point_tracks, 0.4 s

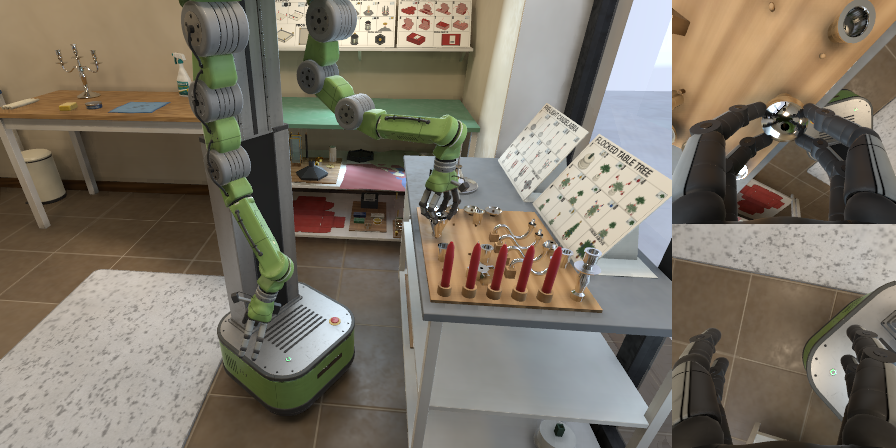R -256 335 1194, -37 86 34, -14 -42 90, 126, tips 18 -74 147, 18 74 147, -18 74 147, -18 -74 147. L 305 -25 1204, 1 87 49, -86 26 -44, 36, tips 19 26 146, 18 -26 146, -18 -20 145, -18 21 145. Base. Camera 1379, -1 -87 -49
0: (261.0, 303.9, 1.153)
1: (247.2, 353.6, 1.128)
2: (249.6, 320.5, 1.259)
3: (0.018, -0.074, 0.147)
4: (0.018, 0.074, 0.147)
5: (-0.018, 0.074, 0.147)
6: (-0.018, -0.074, 0.147)
10: (441.9, 177.4, 1.145)
11: (430.1, 217.0, 1.191)
12: (444.1, 212.3, 1.216)
13: (0.019, 0.026, 0.146)
14: (0.018, -0.026, 0.146)
15: (-0.018, -0.020, 0.145)
16: (-0.018, 0.021, 0.145)
base: (0.000, 0.000, 0.000)

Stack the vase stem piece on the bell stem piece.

0: (260.9, 303.9, 1.153)
1: (247.2, 353.6, 1.128)
2: (249.6, 320.5, 1.259)
10: (449.5, 146.3, 1.140)
11: (439.4, 186.8, 1.190)
12: (449.4, 183.8, 1.208)
13: (0.019, 0.011, 0.141)
14: (0.019, -0.004, 0.139)
15: (-0.017, -0.006, 0.140)
16: (-0.017, 0.007, 0.140)
